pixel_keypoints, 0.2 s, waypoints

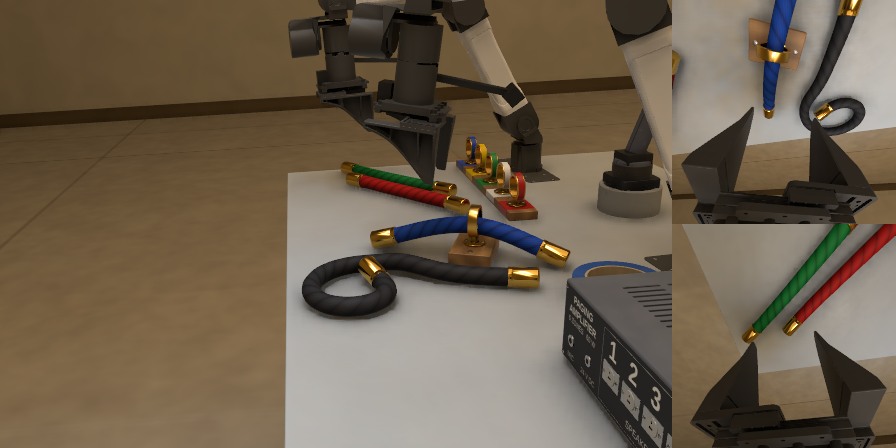R 64 -205 1339, 10 95 31, 11 30 -95, 75. L 141 -78 935, -7 92 37, -36 32 -87, 75. Camera 383, -5 -94 -33

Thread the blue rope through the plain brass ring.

R525258500 L610285496590426498604402495
